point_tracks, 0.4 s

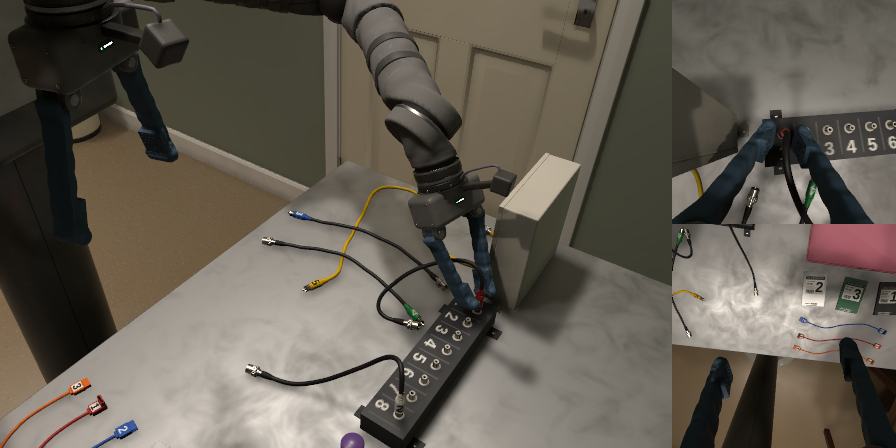R -202 -35 564, 0 78 62, -34 59 -74, 124. L 194 97 841, 33 92 23, -76 40 -51, 20. Camera 660, 0 -78 -62
0: (85.9, 63.9, 0.490)
1: (161.4, 147.6, 0.617)
2: (68.1, 231.4, 0.511)
10: (450.0, 213.3, 0.813)
11: (464.9, 299.1, 0.831)
12: (483.5, 285.9, 0.851)

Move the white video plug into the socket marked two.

0: (85.7, 63.7, 0.490)
1: (161.2, 147.5, 0.617)
2: (68.0, 231.2, 0.511)
10: (428.3, 168.5, 0.766)
11: (434.8, 266.6, 0.775)
12: (473.8, 241.6, 0.814)
